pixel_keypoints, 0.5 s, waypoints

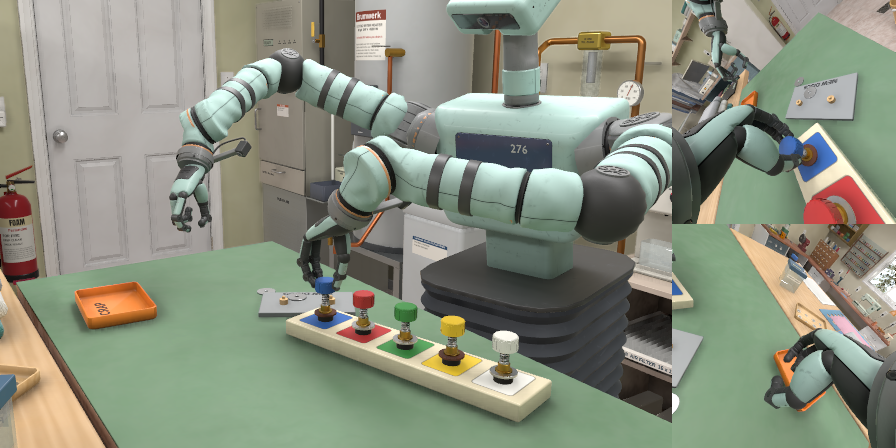R -241 12 1150, 16 98 16, -43 21 -88, 14, tips 15 20 90, 14 58 91, 5 36 63. L -14 85 998, 1 97 22, 79 13 -59, 21, tips 13 -22 104, 20 -56 105, 5 -57 105. Base. Camera 1263, 0 -97 -23

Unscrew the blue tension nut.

R346406500364507498354512502t500500500i500500500m500500500 L490465499498581517482584482t502482495i499508497m499510496 B500500500
